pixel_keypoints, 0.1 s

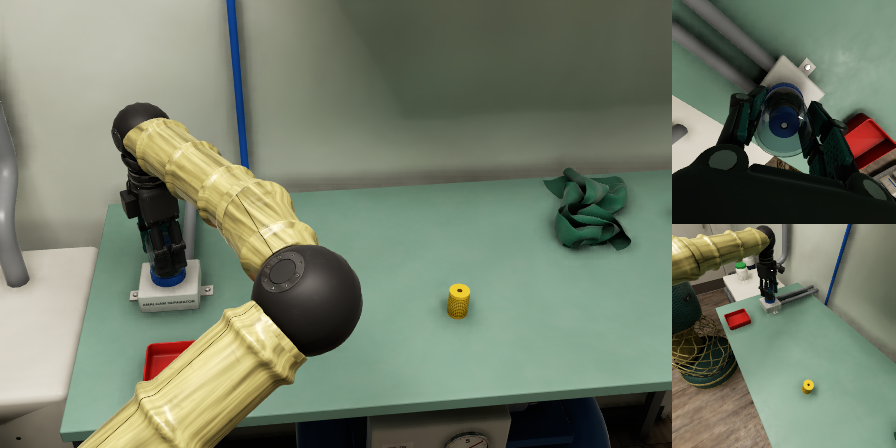R -287 45 1294, 0 79 61, 48 54 -69, 54. Camera 1824, 0 -79 -61

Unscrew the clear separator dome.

R318451501315528492343549509
